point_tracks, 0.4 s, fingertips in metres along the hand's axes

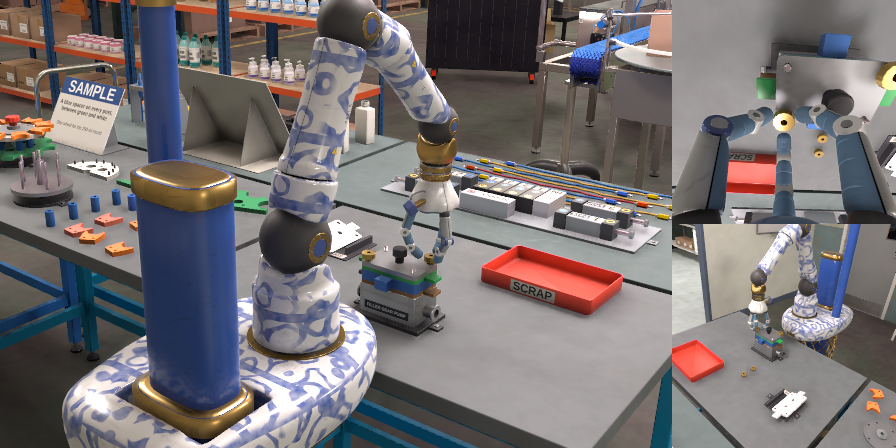R 182 53 1648, -1 93 36, -43 -33 84, 30, tips 0 -23 147, 20 11 146, -20 11 147. Base. Camera 784, 1 -93 -36
0: (433.5, 191.1, 1.605)
1: (437.2, 255.3, 1.627)
2: (423.5, 246.0, 1.669)
3 thumb: (0.000, -0.023, 0.147)
4 index: (0.020, 0.011, 0.146)
5 middle: (-0.020, 0.011, 0.147)
base: (0.000, 0.000, 0.000)

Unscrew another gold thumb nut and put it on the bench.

0: (433.3, 190.2, 1.604)
1: (424.5, 254.2, 1.627)
2: (435.5, 245.4, 1.667)
3 thumb: (0.000, -0.022, 0.147)
